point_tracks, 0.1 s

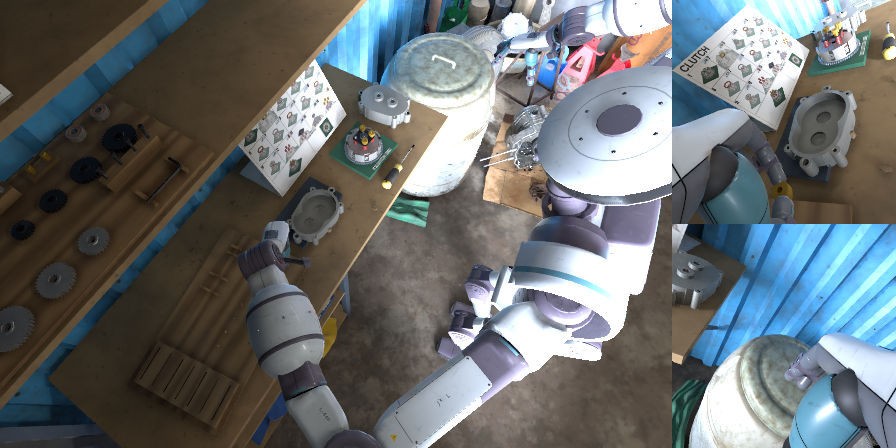R 613 -531 1369, 6 43 90, -68 -64 35, 119, tips 21 -14 152, 30 130 154, 6 130 155. L -147 77 1144, 5 43 90, 11 89 -44, 5, tips 25 -39 133, 27 -74 136, 9 -56 79. Base. Camera 1185, -5 -43 -90
0: (525.3, 40.1, 1.261)
1: (529.5, 79.8, 1.345)
2: (495.7, 59.6, 1.394)
3: (0.021, -0.014, 0.152)
4: (0.030, 0.130, 0.154)
5: (0.006, 0.130, 0.155)
10: (276.4, 232.6, 1.036)
11: (284.3, 253.8, 1.139)
12: (283.8, 245.8, 1.150)
13: (0.025, -0.039, 0.133)
14: (0.027, -0.074, 0.136)
15: (0.009, -0.056, 0.079)
base: (0.000, 0.000, 0.000)

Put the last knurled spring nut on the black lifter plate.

0: (525.4, 39.9, 1.260)
1: (529.5, 79.7, 1.344)
2: (495.7, 59.4, 1.393)
10: (286.6, 214.9, 1.056)
11: (293.4, 236.2, 1.160)
12: (293.0, 230.1, 1.169)
13: (0.025, -0.044, 0.130)
14: (0.028, -0.067, 0.133)
15: (0.009, -0.055, 0.079)
